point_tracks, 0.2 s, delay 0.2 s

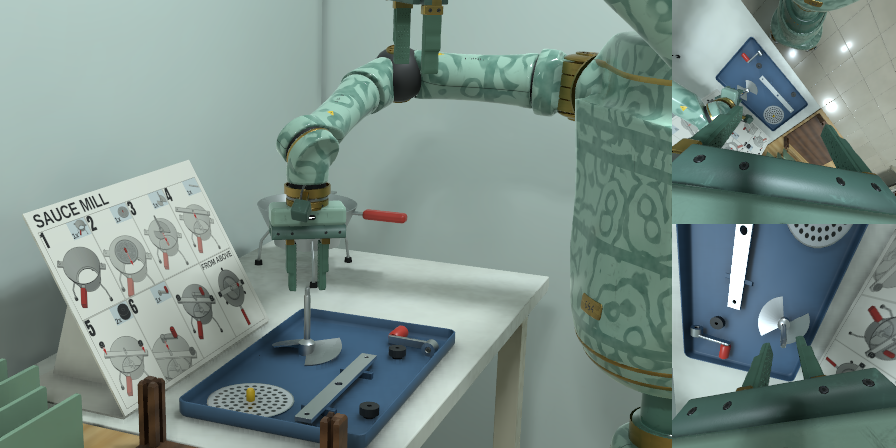R -44 87 1624, -1 97 26, -99 3 -15, 34. L 103 -215 1395, -1 97 25, 23 25 -94, 110. Base. Camera 612, 1 -97 -25
0: (306.3, 203.8, 1.593)
1: (323.5, 279.9, 1.628)
2: (288.5, 281.2, 1.620)
10: (417.2, -36.2, 1.365)
11: (429.9, 63.8, 1.334)
12: (399.6, 53.6, 1.457)
base: (0.000, 0.000, 0.000)

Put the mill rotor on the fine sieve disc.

0: (306.6, 222.9, 1.601)
1: (323.4, 298.3, 1.635)
2: (288.5, 299.5, 1.628)
10: (417.1, -36.1, 1.366)
11: (429.8, 63.8, 1.335)
12: (399.6, 53.6, 1.457)
